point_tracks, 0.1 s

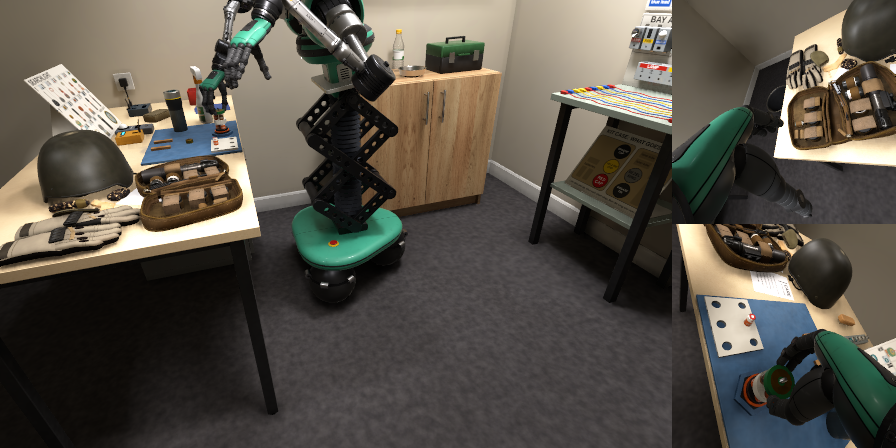R -440 -430 1465, 5 86 50, -50 46 -73, 40, tips 15 20 124, 23 75 125, 6 76 125, -10 40 61, -21 40 55. L -220 -367 989, 5 87 50, 69 -39 61, 96, tips 15 12 123, 21 -106 124, 4 -106 125, -12 -107 122, -28 -104 102. Base. Camera 1207, -5 -86 -51
0: (211.0, 74.7, 1.405)
1: (223.4, 106.5, 1.487)
2: (211.8, 110.4, 1.443)
3: (0.015, 0.020, 0.124)
4: (0.023, 0.075, 0.125)
5: (0.006, 0.076, 0.125)
6: (-0.010, 0.040, 0.061)
7: (-0.021, 0.040, 0.055)
10: (239.9, 24.9, 0.929)
11: (266.2, 74.2, 1.025)
12: (228.5, 81.8, 0.954)
13: (0.015, 0.012, 0.123)
14: (0.021, -0.106, 0.124)
15: (0.004, -0.106, 0.125)
16: (-0.012, -0.107, 0.122)
17: (-0.028, -0.104, 0.102)
base: (0.000, 0.000, 0.000)

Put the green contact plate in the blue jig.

0: (210.5, 72.2, 1.401)
1: (221.6, 104.7, 1.478)
2: (212.9, 107.6, 1.445)
3: (0.016, 0.026, 0.123)
4: (0.023, 0.072, 0.125)
5: (0.006, 0.073, 0.124)
6: (-0.010, 0.040, 0.059)
7: (-0.021, 0.040, 0.054)
10: (240.0, 24.9, 0.930)
11: (266.3, 74.2, 1.025)
12: (228.6, 81.8, 0.954)
